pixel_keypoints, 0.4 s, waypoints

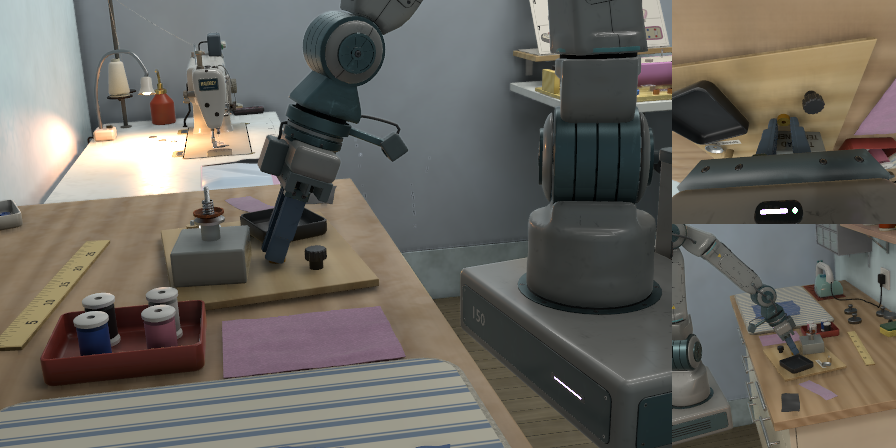R -66 25 888, -33 92 20, 21 28 -94, 18. Camera 310, -5 -95 -30

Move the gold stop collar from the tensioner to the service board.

R474374499435520504441539494
